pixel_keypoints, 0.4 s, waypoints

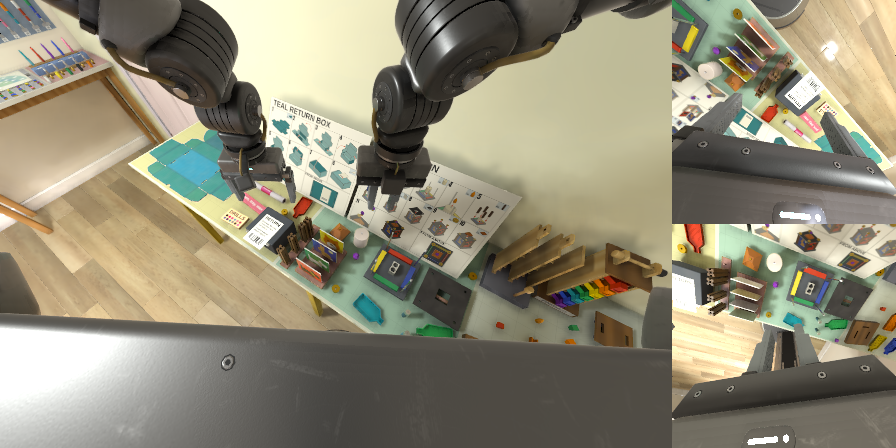R 90 -43 449, 0 53 85, 100 4 -3, 29. L -159 -65 514, 0 53 85, -100 -4 2, 110. Base. Camera 710, 0 -53 -85

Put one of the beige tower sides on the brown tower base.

R558396504532465503556468503 L414393502403454502458457501 B498500364
